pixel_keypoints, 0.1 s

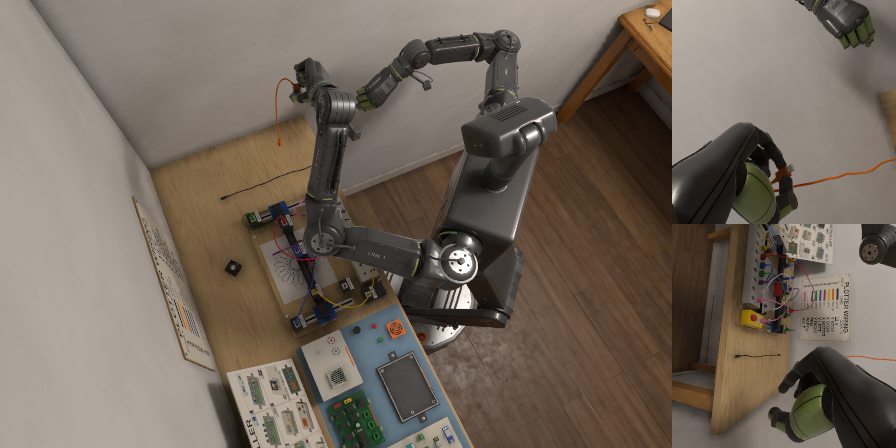R 78 -384 1460, -65 4 76, -37 85 -36, 10, tips 15 29 124, 15 64 125, 6 44 74, -10 41 66, -21 39 59. L -100 -327 1116, -76 -5 65, -37 85 -36, 2, tips 18 -34 107, 18 -57 108, 6 -45 63, -10 -43 56, -22 -41 51. Base. Camera 1424, 3 -38 -92

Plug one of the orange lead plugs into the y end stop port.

R552302500525309501521324499t500500500i499500501m500500500r500500500l500500500 L495285500456299501458293499t500494497i502507496m500500500r500500500l500500500 B498499506
